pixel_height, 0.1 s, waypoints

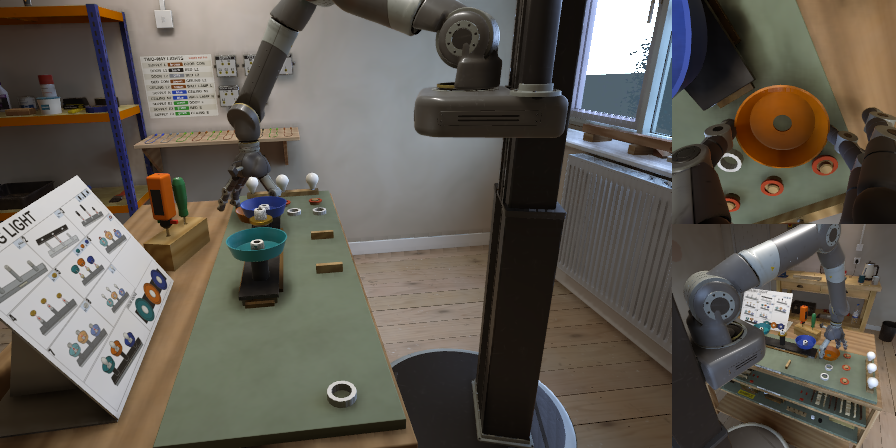R -258 425 1279, 0 100 0, -90 0 44, 114, tips 0 -74 176, 30 107 170, 0 63 178, -30 108 169. Base. Camera 476, -1 35 94, 100 3 0

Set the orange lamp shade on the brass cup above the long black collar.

R254201071500501500485t500513501i500490505m500479499r500490505 B501500500
